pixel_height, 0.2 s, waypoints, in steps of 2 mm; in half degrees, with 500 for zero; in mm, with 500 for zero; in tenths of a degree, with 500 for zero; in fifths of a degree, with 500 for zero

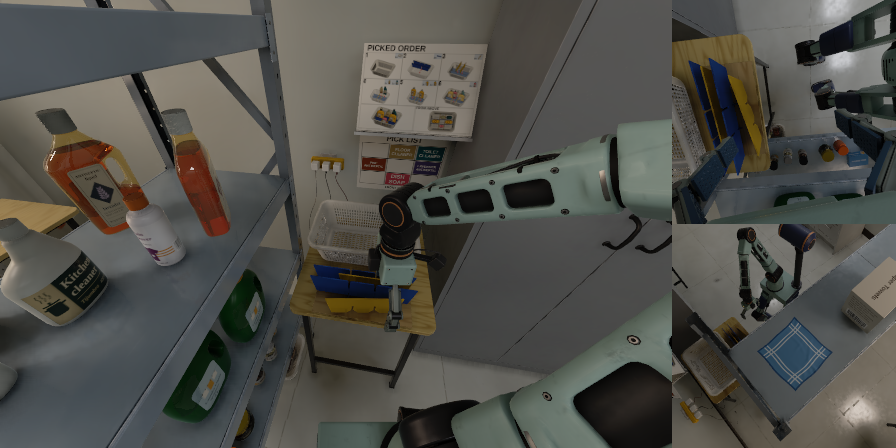R 118 517 329, 1 100 1, -1 1 -100, 138. Base. Head 0 40. Camera 1537, 0 64 76, 100 0 0

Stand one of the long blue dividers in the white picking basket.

R383298509500500500500 B526517480
